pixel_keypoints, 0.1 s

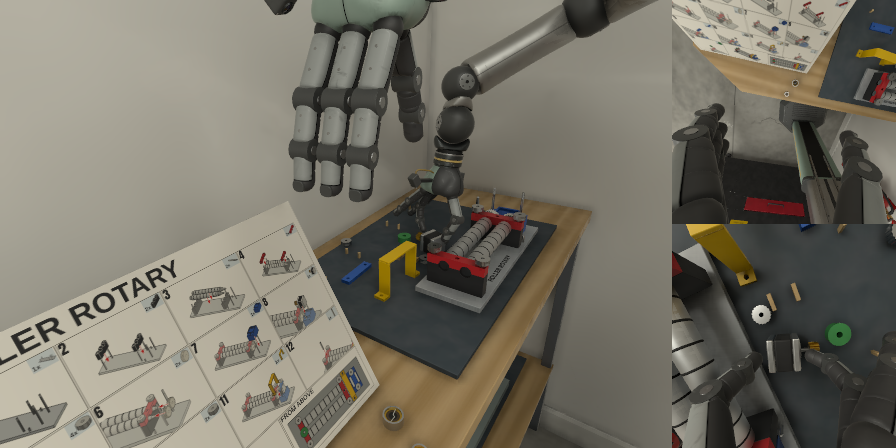R 221 14 904, -11 94 31, -55 -32 77, 49, tips 0 -34 145, 23 103 129, 0 32 146, -23 101 131. L 35 -64 329, 6 90 43, 52 -40 75, 126, tips 0 76 145, 23 -74 147, 0 -74 147, -23 -74 147. Base. Camera 473, -6 -90 -43

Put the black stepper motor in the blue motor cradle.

R607436505607520507586506502t500504500i500500500m500497500r500502499 L539135500t500500500i500500501m500500500r500500500 B500500500
